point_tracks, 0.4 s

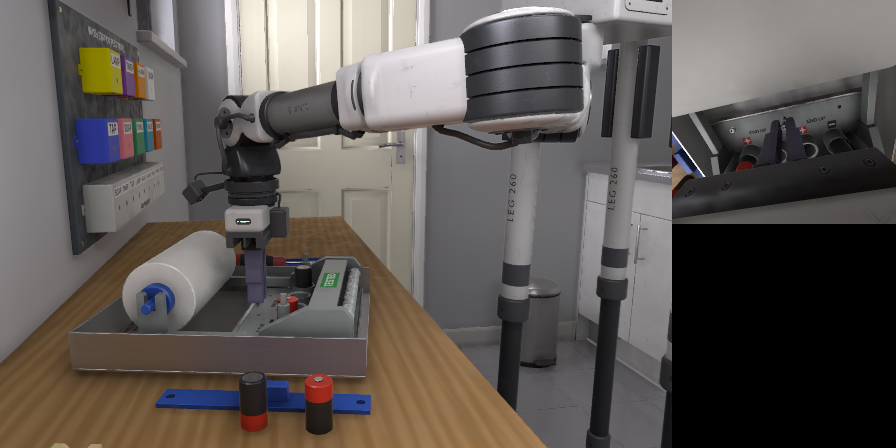R -106 91 740, 2 98 19, 7 -19 98, 8. Base. Camera 278, -1 -98 -19
0: (252.0, 202.1, 0.717)
1: (253.9, 294.0, 0.726)
2: (258.3, 287.6, 0.753)
base: (0.000, 0.000, 0.000)

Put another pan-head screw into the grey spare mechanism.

0: (252.4, 205.8, 0.718)
1: (254.7, 296.6, 0.731)
2: (257.9, 291.9, 0.750)
